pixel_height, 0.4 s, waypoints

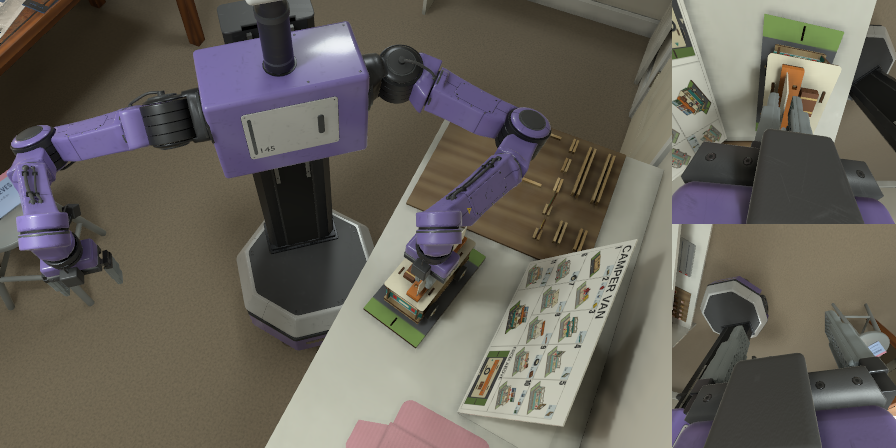R -515 1067 479, 0 100 0, -97 0 -24, 94. L 158 1122 505, 0 100 -1, -77 1 64, 14. Base. Camera 1298, -2 87 49, 100 3 0

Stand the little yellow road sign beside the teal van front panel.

R091281231 L433266210499499501510
